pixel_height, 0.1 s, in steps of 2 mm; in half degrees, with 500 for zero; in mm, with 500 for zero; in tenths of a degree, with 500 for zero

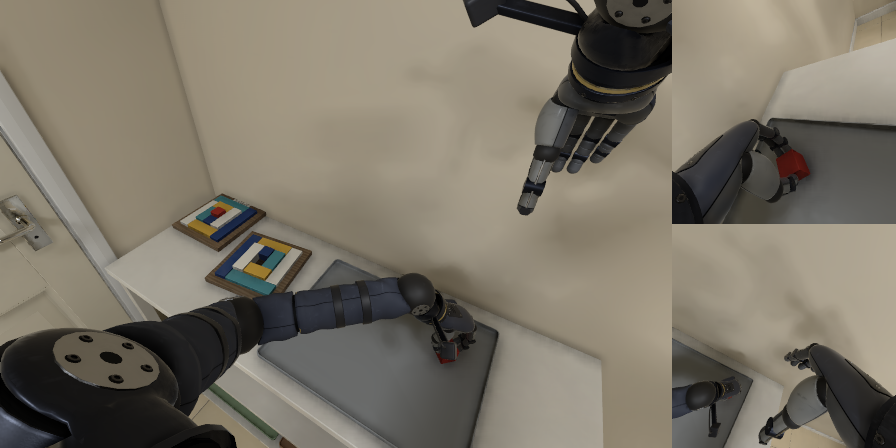R 232 190 311, 0 100 0, 60 0 80, 96, tips 15 -12 123, 21 106 124, 4 106 125, -13 107 122, -28 104 102. L 247 646 367, 2 100 0, -97 2 -23, 31, tips 15 -24 124, 24 -69 125, 7 -70 125, -10 -40 60, -21 -40 55. Base. Camera 1492, 0 63 77, 100 0 0

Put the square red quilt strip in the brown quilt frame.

L449343426500500500486t501489497i499506498m500506498r500500498l500500499 B500500500
